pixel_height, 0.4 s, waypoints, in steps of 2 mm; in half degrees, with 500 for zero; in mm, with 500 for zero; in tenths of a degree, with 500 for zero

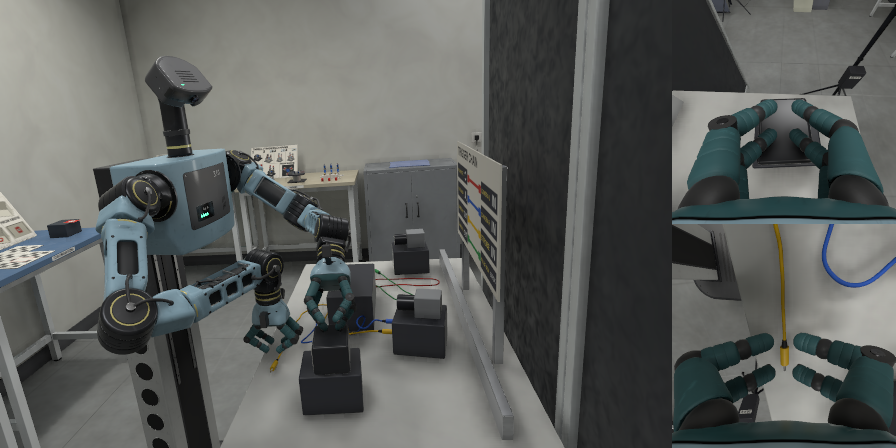R -188 555 942, 0 100 3, 98 0 -18, 16, tips 19 -16 109, 19 16 109, -19 16 109, -19 -17 109. L -45 409 792, -6 61 -79, -100 0 7, 14, tips 19 15 131, 19 -15 131, -19 -16 131, -19 14 131. Base. Camera 1434, -2 26 97, 100 8 0

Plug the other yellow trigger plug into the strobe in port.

R276356433t500500500i500499499m500500500r500500500 L330322510501500500501t500500500i500500500m500501500r500502501 B500500500
